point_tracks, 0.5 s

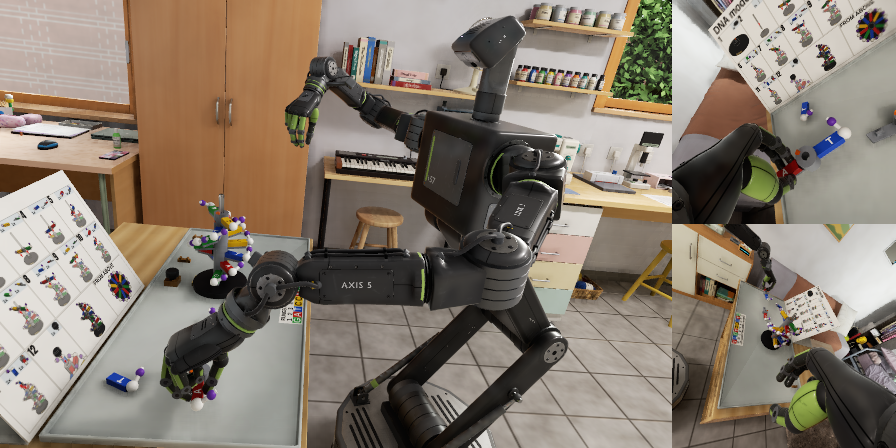R -92 -236 1205, -11 92 38, -46 29 -84, 32, tips 15 23 124, 24 70 126, 6 70 125, -10 40 66, -21 39 60. L -208 243 630, -11 92 37, 98 3 22, 11, tips 15 -32 124, 24 -58 126, 5 -57 125, -10 -43 56, -22 -42 51. Base. Camera 547, 11 -92 -37
0: (306.2, 96.7, 1.160)
1: (307.3, 139.0, 1.227)
2: (297.9, 141.3, 1.183)
3: (0.015, 0.023, 0.124)
4: (0.024, 0.070, 0.126)
5: (0.006, 0.070, 0.125)
6: (-0.010, 0.040, 0.066)
7: (-0.021, 0.039, 0.060)
10: (194.6, 319.1, 0.585)
11: (206.1, 385.9, 0.633)
12: (184.6, 387.0, 0.626)
13: (0.015, -0.032, 0.124)
14: (0.024, -0.058, 0.126)
15: (0.005, -0.057, 0.125)
16: (-0.010, -0.043, 0.056)
17: (-0.022, -0.042, 0.051)
base: (0.000, 0.000, 0.000)

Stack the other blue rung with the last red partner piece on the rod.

0: (306.6, 96.5, 1.160)
1: (307.7, 138.9, 1.227)
2: (298.2, 141.1, 1.183)
4: (0.024, 0.071, 0.126)
6: (-0.010, 0.040, 0.065)
7: (-0.021, 0.039, 0.059)
10: (255.7, 236.7, 0.619)
11: (258.0, 304.3, 0.670)
12: (246.9, 308.1, 0.657)
13: (0.018, -0.053, 0.116)
14: (0.022, -0.048, 0.122)
15: (0.005, -0.047, 0.120)
16: (-0.010, -0.044, 0.056)
